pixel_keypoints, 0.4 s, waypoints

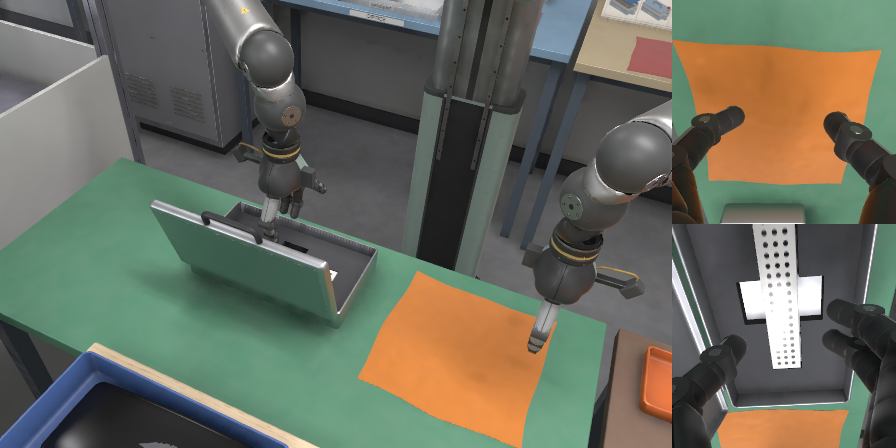R -90 -2 1018, -3 74 67, 43 -59 68, 56, tips 0 -37 146, 23 39 148, 0 36 148, -23 103 129. L 299 144 844, -2 75 66, -48 57 -66, 58, tips 0 39 145, 23 -103 129, 0 -37 146, -23 -103 129. Base. Camera 799, 3 -74 -67

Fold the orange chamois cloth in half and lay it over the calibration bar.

R446415499426536476467461522t500461499i500561484m500537499r500501499 L727560500696676498710618502t500500500i500500500m500500501r500500500 B500501500
